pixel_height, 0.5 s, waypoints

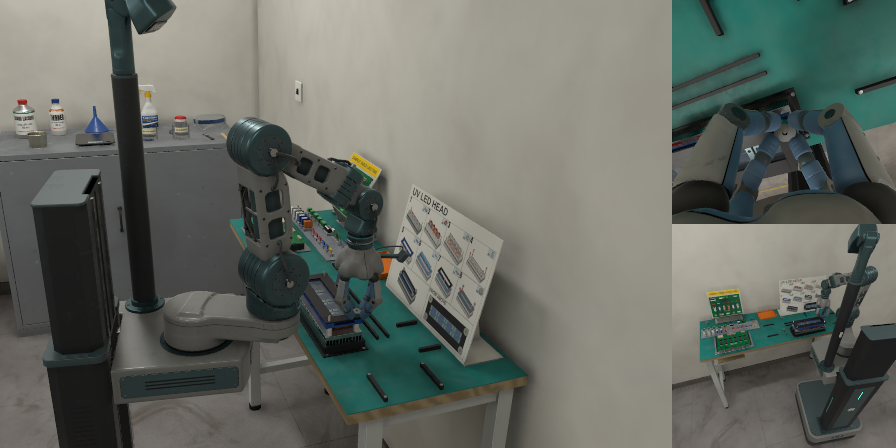R 68 692 1276, 0 100 0, -70 1 -72, 20, tips 0 -18 156, 20 0 157, 0 21 157, -20 0 157. Base. Camera 792, 1 36 93, 100 -3 0

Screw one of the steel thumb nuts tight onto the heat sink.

R356308099499375499507t500495500i503500500m500503500r497500500 B500500500
